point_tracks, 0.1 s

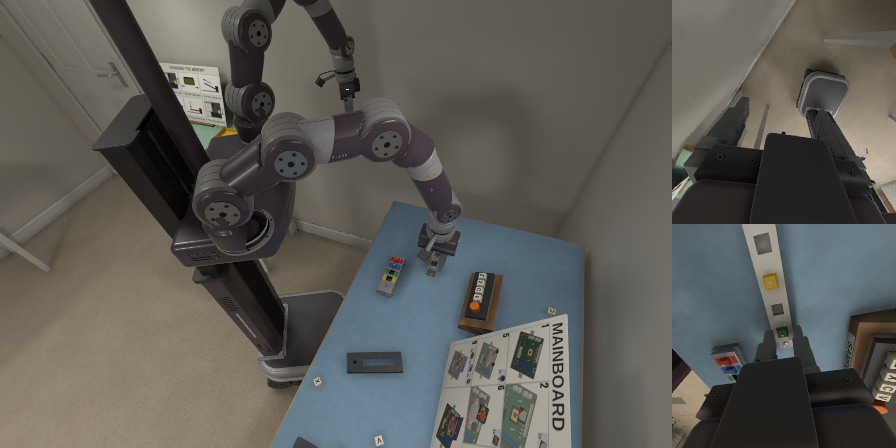R 281 103 899, 14 65 75, 89 25 -38, 26. L 48 -406 1158, 13 66 74, 5 74 -67, 94. Base. Camera 805, -13 -66 -74
0: (438.7, 232.8, 0.810)
1: (426.1, 257.1, 0.908)
2: (442.6, 261.9, 0.890)
10: (344.4, 78.5, 1.069)
11: (349.4, 119.5, 1.120)
12: (346.9, 103.6, 1.196)
base: (0.000, 0.000, 0.000)

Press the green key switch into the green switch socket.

0: (438.3, 234.5, 0.815)
1: (426.0, 258.4, 0.914)
2: (442.5, 263.2, 0.896)
10: (344.5, 78.5, 1.069)
11: (349.5, 119.6, 1.120)
12: (347.0, 103.6, 1.196)
